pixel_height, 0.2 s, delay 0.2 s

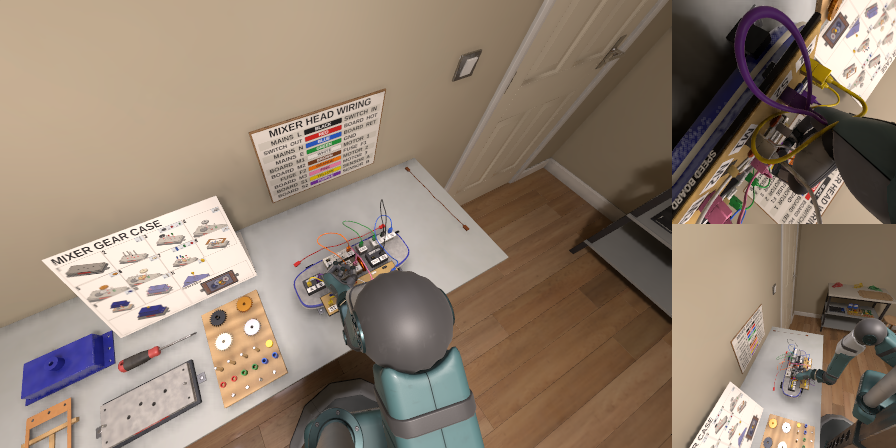R 32 738 324, 39 31 87, -92 18 35, 0, tips 18 41 107, 19 51 108, 7 45 62. Base. Head 82 58. Camera 856, 0 85 53, 100 0 0

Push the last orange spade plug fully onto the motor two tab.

R346264107499500499500t505527477i507475476m500501500 B500500500
